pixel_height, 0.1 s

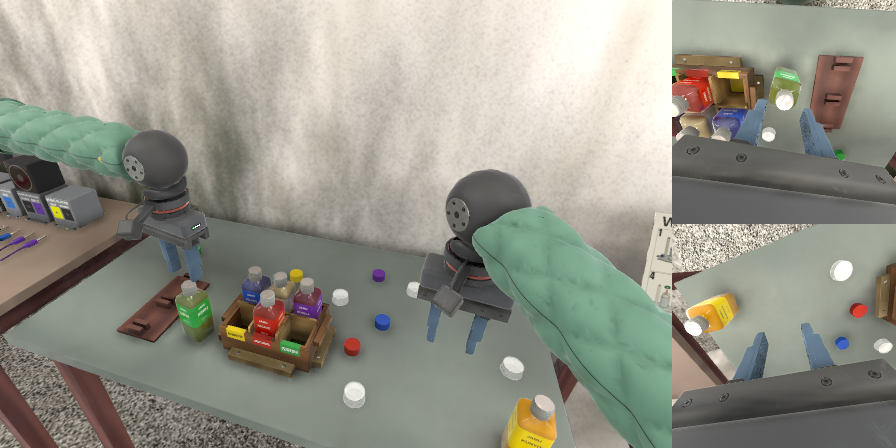R 172 387 348, 0 100 1, -92 -1 38, 43. L -267 394 504, 0 100 0, -88 0 47, 43. Camera 556, 1 50 86, 100 -2 0

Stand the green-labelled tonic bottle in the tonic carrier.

R490355167499502499500 L184268163
